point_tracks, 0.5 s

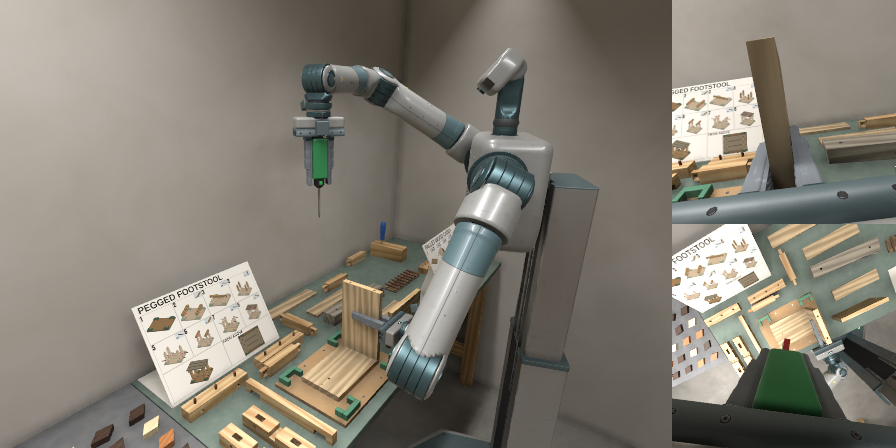R -46 -120 1048, -1 95 31, 95 -9 30, 42. L 71 291 1246, -80 -18 58, 60 -24 76, 18. Base. Camera 823, 1 -95 -31
0: (317.7, 134.1, 1.010)
1: (306.9, 179.7, 1.038)
2: (328.8, 178.5, 1.057)
10: (389.5, 325.1, 1.177)
11: (360.2, 310.3, 1.261)
12: (353.7, 315.1, 1.232)
base: (0.000, 0.000, 0.000)

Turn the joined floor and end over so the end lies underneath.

0: (317.7, 133.7, 1.010)
1: (308.8, 179.2, 1.040)
2: (327.0, 178.2, 1.055)
10: (389.4, 325.5, 1.177)
11: (362.3, 309.1, 1.271)
12: (351.3, 317.3, 1.223)
